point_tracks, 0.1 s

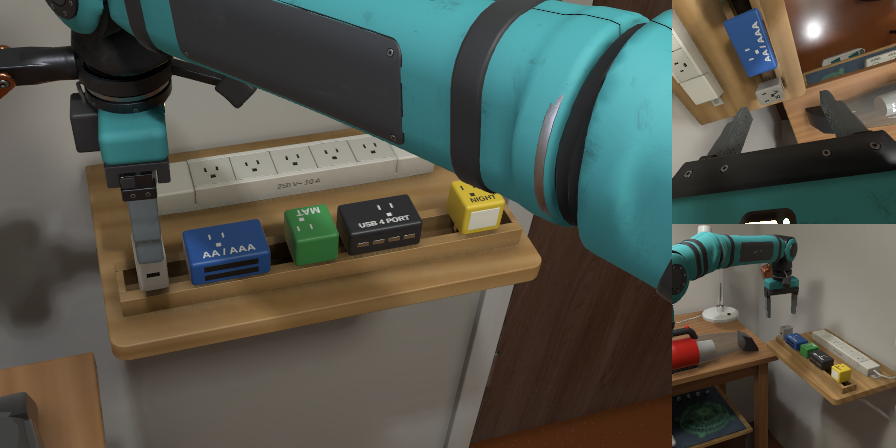R -160 -12 727, -4 73 68, 21 67 -71, 85. Camera 621, 5 -73 -68
0: (128.5, 90.2, 0.645)
1: (142.6, 169.8, 0.764)
2: (148.6, 252.1, 0.689)

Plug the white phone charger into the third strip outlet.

0: (130.4, 121.4, 0.691)
1: (138.0, 192.7, 0.808)
2: (153.0, 270.9, 0.735)
